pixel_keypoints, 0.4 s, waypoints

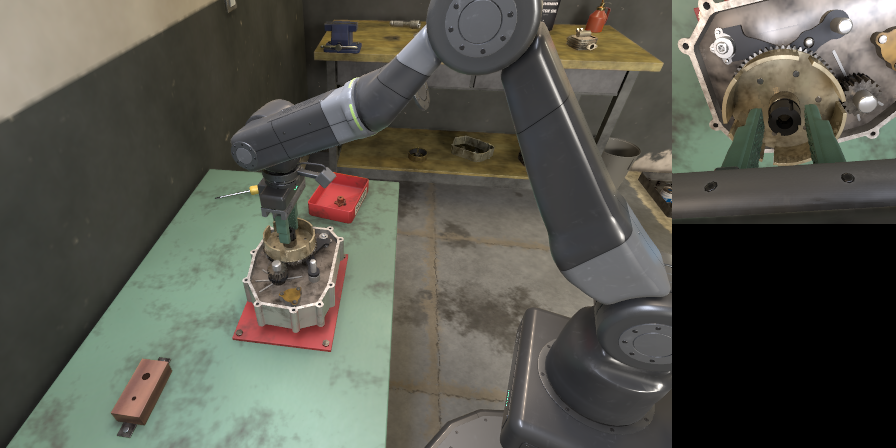R -95 13 810, 2 77 64, -26 62 -74, 35. Camera 676, -1 -77 -64

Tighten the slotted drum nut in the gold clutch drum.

R446433500446497497459519503
